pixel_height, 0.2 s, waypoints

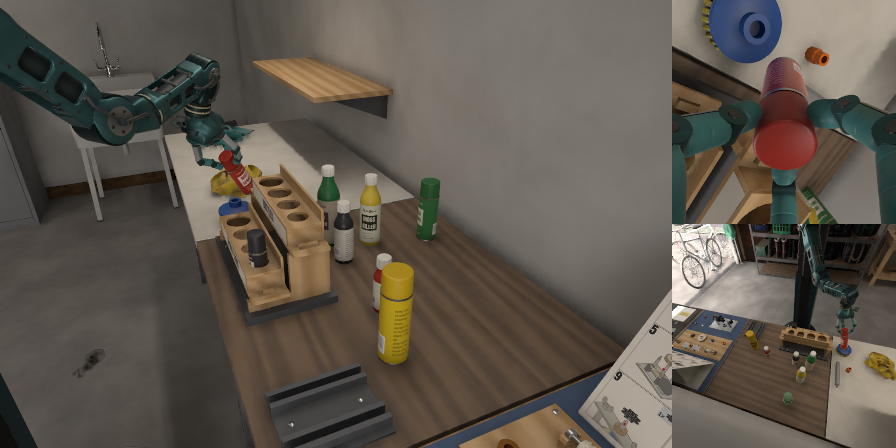R -288 406 1119, 30 86 42, 78 -47 41, 36, tips 0 -26 151, 23 13 151, -23 13 152. Base. Camera 619, -1 47 88, 100 1 0

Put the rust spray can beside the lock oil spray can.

R220158220501537514485t500519491i475483485m526484485 B500500500
